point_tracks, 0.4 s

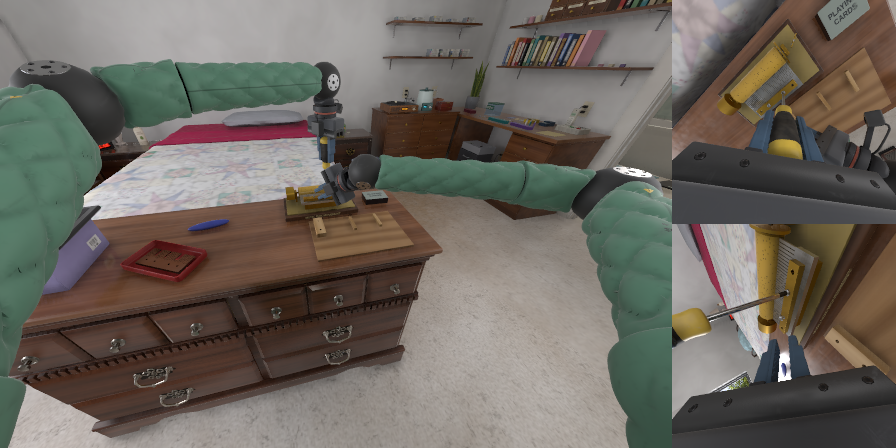R -52 -102 738, -61 15 78, 43 89 17, 14. L -31 -217 729, 0 81 59, 76 38 -53, 29. Base. Head -6 35. Camera 461, 0 -81 -58
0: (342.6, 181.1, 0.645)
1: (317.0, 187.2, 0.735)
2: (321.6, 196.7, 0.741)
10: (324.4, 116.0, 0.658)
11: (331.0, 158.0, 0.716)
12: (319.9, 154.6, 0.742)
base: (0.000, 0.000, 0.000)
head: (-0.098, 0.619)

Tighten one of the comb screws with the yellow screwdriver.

10: (324.3, 117.4, 0.662)
11: (326.9, 158.2, 0.725)
12: (323.7, 156.5, 0.739)
